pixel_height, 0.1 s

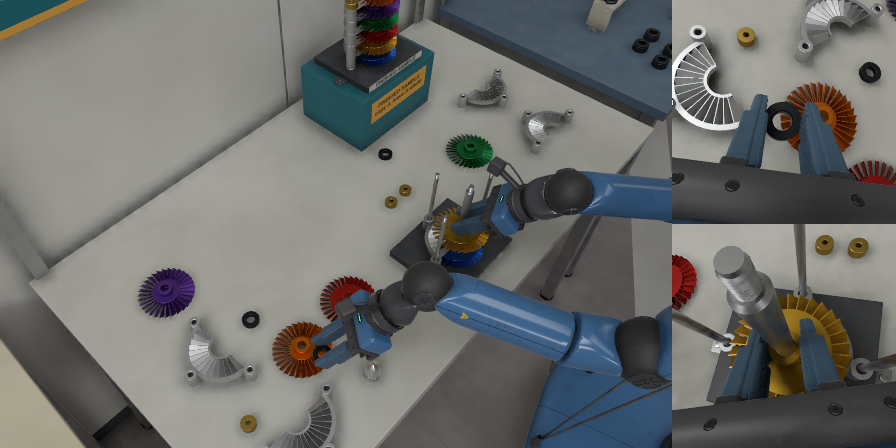R 241 899 718, -65 71 28, 40 0 92, 29. L -27 897 441, -70 70 -12, -16 0 99, 30. Base. Camera 1004, -1 78 62, 100 1 0

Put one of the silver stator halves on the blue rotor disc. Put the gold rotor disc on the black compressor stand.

R460226085500500500471 L323350107500500500470 B500500500
